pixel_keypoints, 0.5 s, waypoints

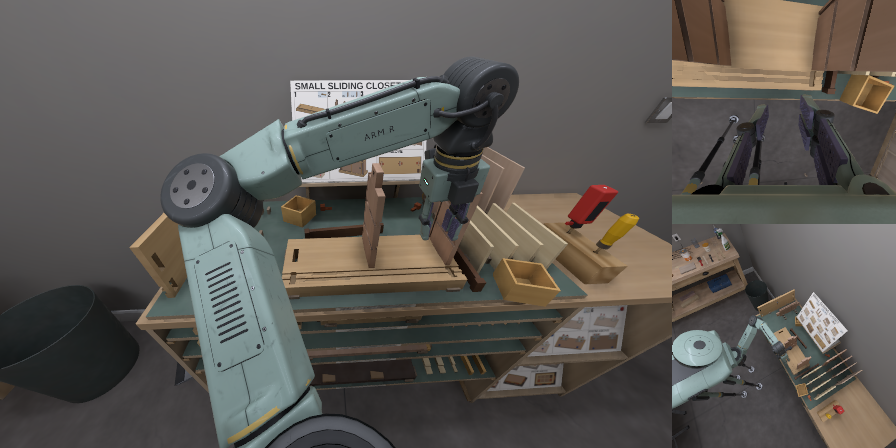R 205 10 451, 13 72 68, 99 -17 0, 40. Base. Camera 509, 0 -80 -60

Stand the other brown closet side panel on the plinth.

R518484466506541511534528521 B500500500
